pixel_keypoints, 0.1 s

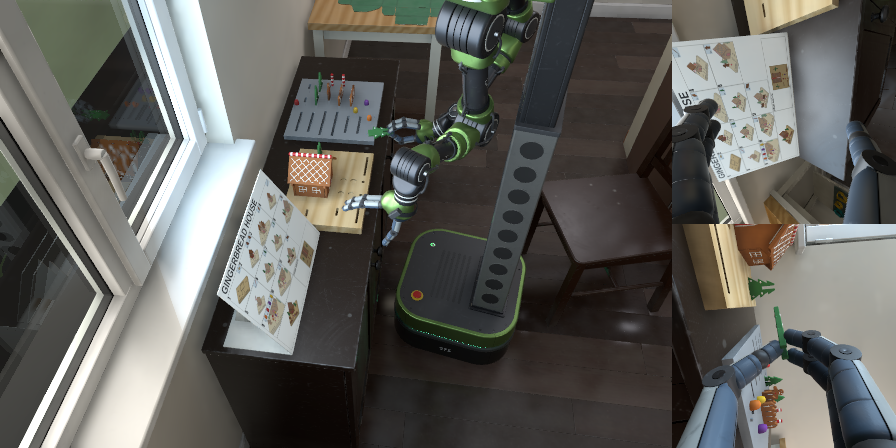R 189 -316 1925, -100 -1 -5, 4 -64 -76, 1, tips 0 -10 144, 12 8 146, -12 9 147. L 85 -2 1500, -63 39 67, 70 66 27, 126, tips 0 75 145, 12 -74 147, -12 -74 147. Base. Camera 2161, -5 -65 -76

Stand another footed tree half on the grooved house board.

R589361500554362498555359502t500510496i500491496m500489496 L562470500t500500500 B500500500
